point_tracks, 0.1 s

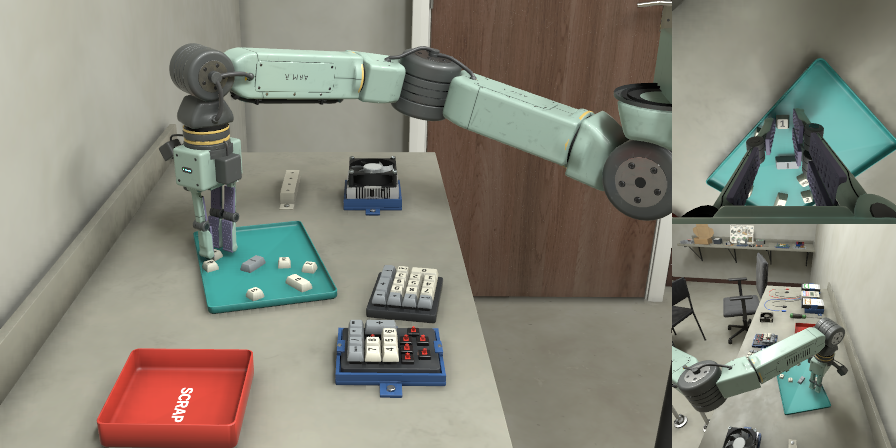R -175 25 1145, 1 92 39, 56 -33 76, 22. Base. Camera 498, -1 -92 -39
0: (207.7, 161.1, 1.098)
1: (203.6, 245.2, 1.129)
2: (223.4, 235.3, 1.161)
base: (0.000, 0.000, 0.000)

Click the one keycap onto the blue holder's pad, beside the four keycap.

0: (208.0, 162.7, 1.099)
1: (203.8, 246.6, 1.130)
2: (223.6, 236.6, 1.161)
